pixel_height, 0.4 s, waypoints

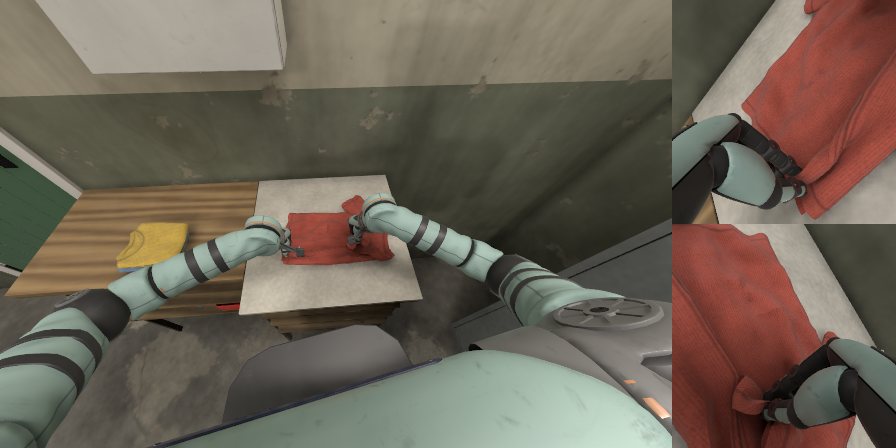R 71 591 358, 9 98 -19, -40 21 89, 0, tips 12 32 106, 19 41 105, 3 41 105. L -139 596 316, -1 99 -17, -1 -17 -98, 0, tips 13 -31 105, 19 -41 105, 3 -39 105. Base. Head -14 52. Camera 623, 1 82 57, 100 -1 0

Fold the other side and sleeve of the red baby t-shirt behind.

R355238032504500502500t502515494i498494497m500501498 L286250028504500500500t501487494i499506497m501498499 B500500500 E500500
